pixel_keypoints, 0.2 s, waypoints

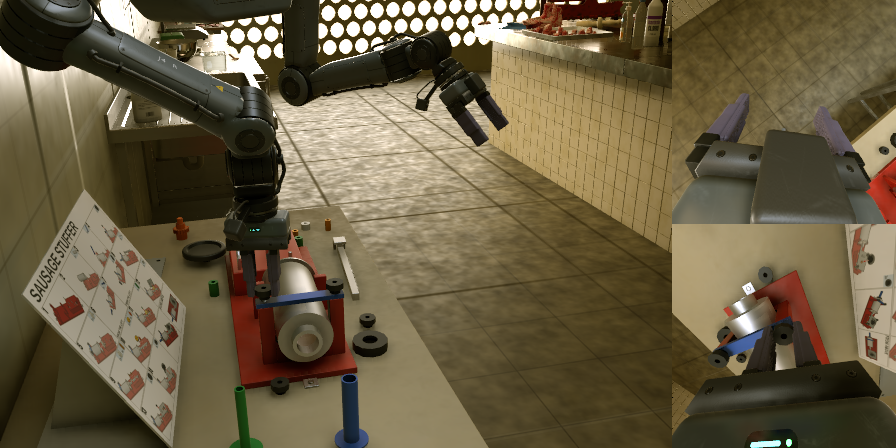R -116 101 1099, 5 94 35, -100 3 7, 27. L 321 -194 1424, 60 80 -1, -57 41 -71, 94. Base. Camera 643, -4 -93 -37

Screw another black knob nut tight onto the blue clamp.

R419488505436593505415593504 L618290501 B500500500
